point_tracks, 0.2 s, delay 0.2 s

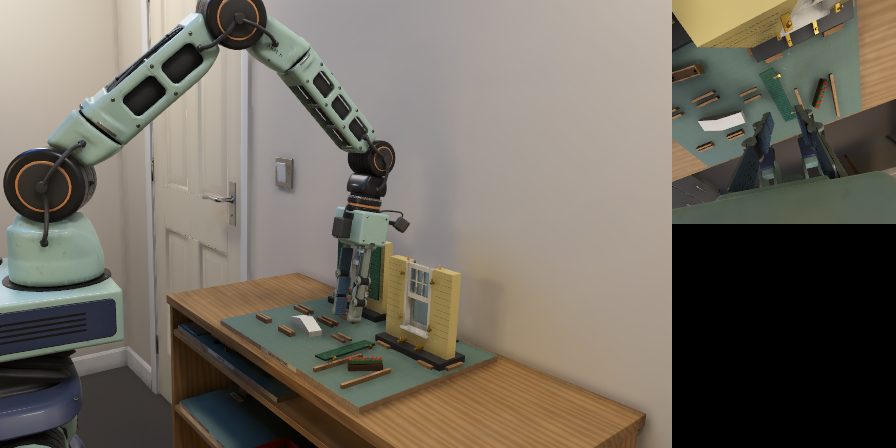R 22 155 1075, -15 99 5, 52 13 -85, 40. Base. Camera 451, 3 -98 -18
0: (356.8, 242.5, 1.068)
1: (338.4, 301.8, 1.100)
2: (355.5, 309.8, 1.049)
base: (0.000, 0.000, 0.000)

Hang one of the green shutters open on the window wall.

0: (357.2, 255.8, 1.076)
1: (335.1, 314.1, 1.103)
2: (356.2, 322.8, 1.058)
